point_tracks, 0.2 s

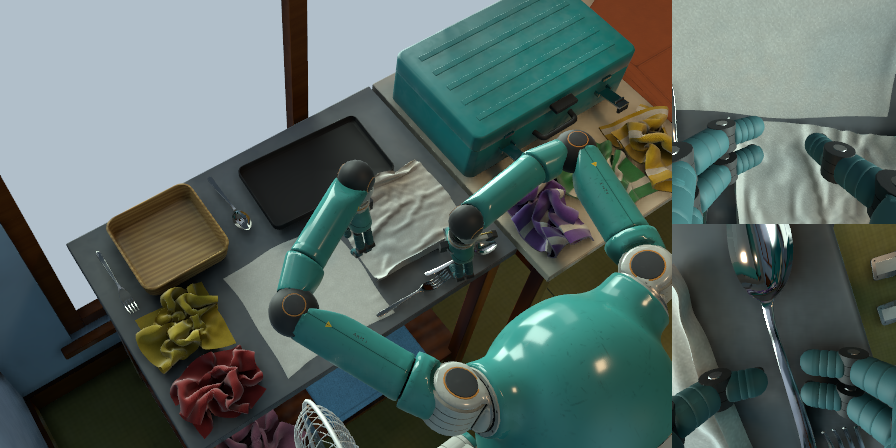R 274 83 1929, 3 37 93, 27 89 -37, 20, tips 0 -19 129, 12 18 130, -12 18 131. L 38 36 1834, -1 54 84, -52 -72 46, 29, tips 0 24 146, 12 -22 146, -12 -22 147. Base. Camera 2466, 2 -52 -85
0: (459.1, 240.8, 1.817)
1: (450.8, 251.3, 1.936)
2: (456.3, 266.9, 1.921)
3: (0.000, -0.019, 0.129)
4: (0.012, 0.018, 0.130)
5: (-0.012, 0.018, 0.131)
10: (353.6, 209.3, 1.733)
11: (346.3, 231.5, 1.845)
12: (358.0, 247.6, 1.823)
13: (0.000, 0.024, 0.146)
14: (0.012, -0.022, 0.146)
15: (-0.012, -0.022, 0.147)
base: (0.000, 0.000, 0.000)

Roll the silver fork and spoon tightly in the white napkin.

0: (459.1, 240.9, 1.817)
1: (451.4, 253.1, 1.934)
2: (455.7, 265.1, 1.923)
3: (0.000, -0.014, 0.129)
4: (0.012, 0.014, 0.130)
5: (-0.012, 0.014, 0.131)
10: (353.6, 209.3, 1.733)
11: (346.4, 231.5, 1.845)
12: (358.0, 247.5, 1.823)
15: (-0.012, -0.023, 0.147)
